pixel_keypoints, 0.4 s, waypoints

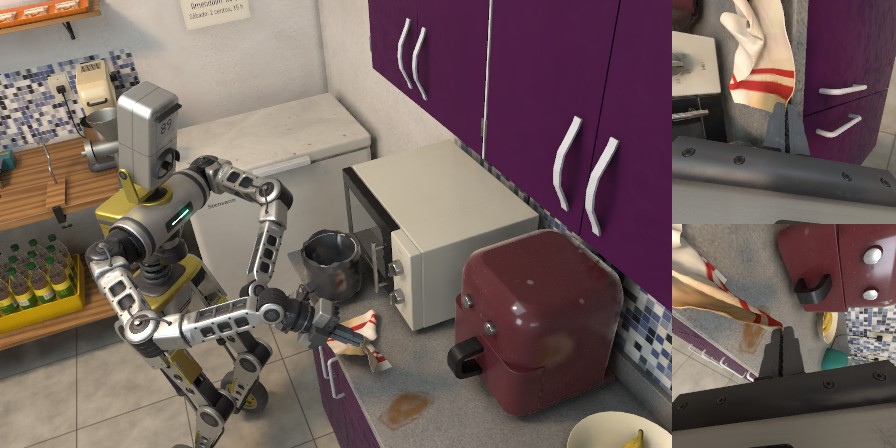R 46 257 1321, 87 40 28, 48 -70 -52, 2. L -39 274 1580, 81 46 36, -59 66 46, 2. Camera 1163, -10 -80 -59

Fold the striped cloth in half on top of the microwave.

R467647464513682468520670466 L443594474480625474483621476
